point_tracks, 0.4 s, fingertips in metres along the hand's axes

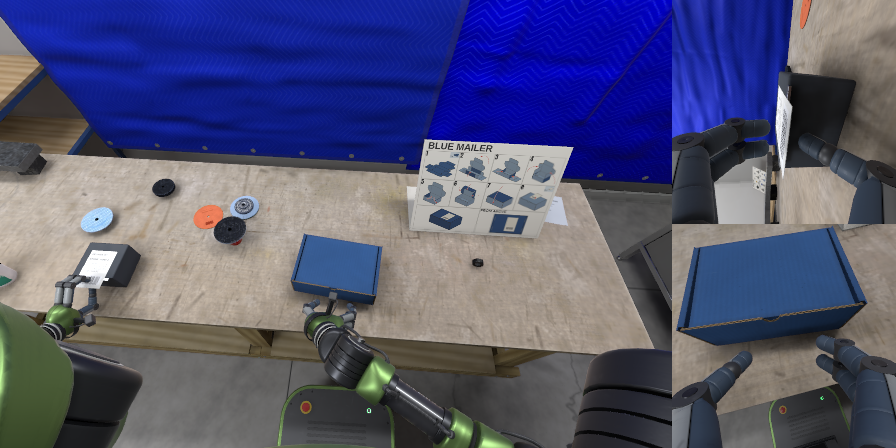R -9 220 817, 16 -11 98, 97 20 -13, 70, tips 0 -44 146, 12 43 147, -12 43 147. L -689 159 868, 6 -77 64, -1 64 77, 27, tips 0 23 130, 12 -22 130, -12 -22 130. Base. Head 3 57. Camera 1792, 0 -54 -84
0: (322.7, 326.5, 0.699)
1: (315.1, 302.4, 0.823)
2: (348.2, 310.6, 0.811)
3 thumb: (0.000, -0.044, 0.146)
4 index: (0.012, 0.043, 0.147)
5 middle: (-0.012, 0.043, 0.147)
10: (61.8, 321.4, 0.791)
11: (93.6, 283.9, 0.886)
12: (83.4, 275.4, 0.850)
13 thumb: (0.000, 0.023, 0.130)
14 index: (0.012, -0.022, 0.130)
15 middle: (-0.012, -0.022, 0.130)
base: (0.000, 0.000, 0.000)
head: (0.050, 1.000)

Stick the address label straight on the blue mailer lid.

0: (322.7, 326.5, 0.699)
1: (314.9, 302.4, 0.823)
2: (348.2, 310.6, 0.811)
4 index: (0.012, 0.044, 0.147)
5 middle: (-0.012, 0.044, 0.147)
10: (63.0, 320.3, 0.793)
11: (94.6, 283.0, 0.888)
12: (84.5, 274.5, 0.851)
